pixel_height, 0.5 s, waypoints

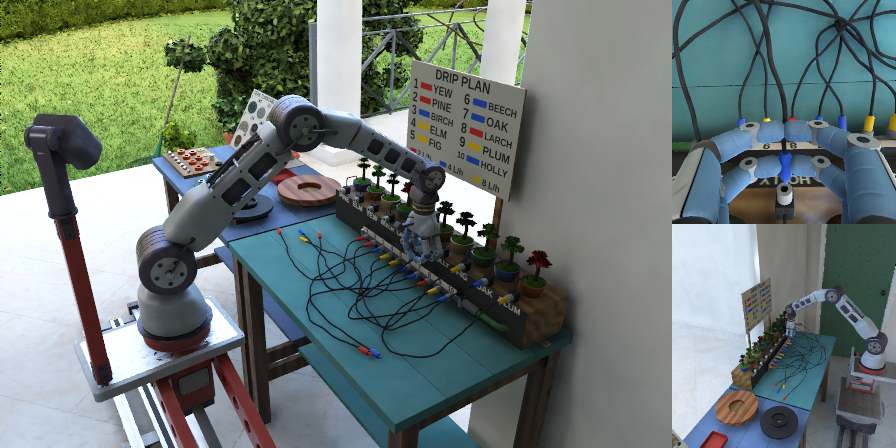R 233 786 1321, 1 100 0, -52 1 85, 0, tips 18 -6 130, 18 7 130, -18 12 130, -18 -11 129. Base. Camera 915, 0 46 89, 100 0 0

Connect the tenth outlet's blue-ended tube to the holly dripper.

R421259125501500500500t500514489i500477483m500478484r500522485 B500500500
